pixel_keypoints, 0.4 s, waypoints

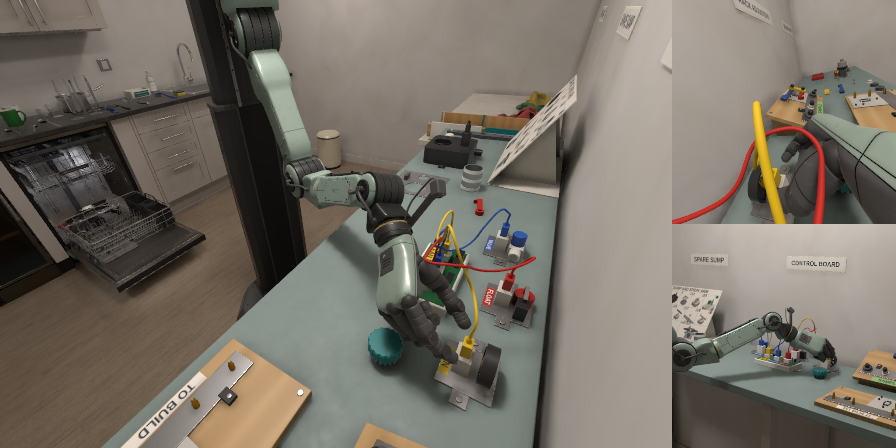R 173 163 441, 67 74 -3, -56 48 -67, 28, tips 19 23 149, 20 89 150, 8 52 87, -13 48 79. Base. Camera 459, -6 -83 -56

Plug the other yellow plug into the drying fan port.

R526539510588608523571652498t500488500i500511500m500500502r500500499 B500500500
